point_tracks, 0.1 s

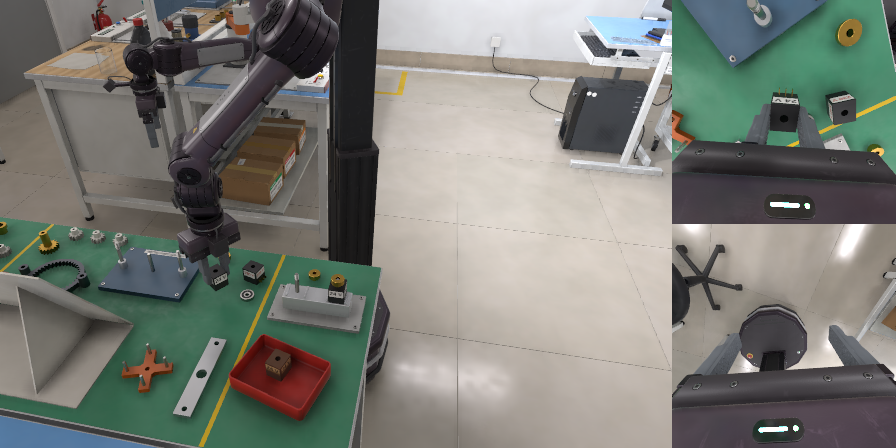R -507 -254 1389, 0 80 59, -23 -58 78, 110. L -249 103 1028, 0 81 59, 74 -40 55, 31. Base. Camera 1560, 1 -80 -59
0: (144.8, 91.3, 1.318)
1: (153.1, 143.0, 1.339)
2: (155.6, 122.7, 1.440)
10: (206.5, 226.2, 0.957)
11: (225.8, 267.1, 1.042)
12: (204.4, 278.2, 1.014)
base: (0.000, 0.000, 0.000)

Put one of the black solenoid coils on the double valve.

0: (145.1, 91.2, 1.318)
1: (153.4, 142.9, 1.338)
2: (155.8, 122.6, 1.440)
10: (225.8, 214.9, 0.932)
11: (238.0, 261.7, 1.007)
12: (228.6, 264.7, 1.000)
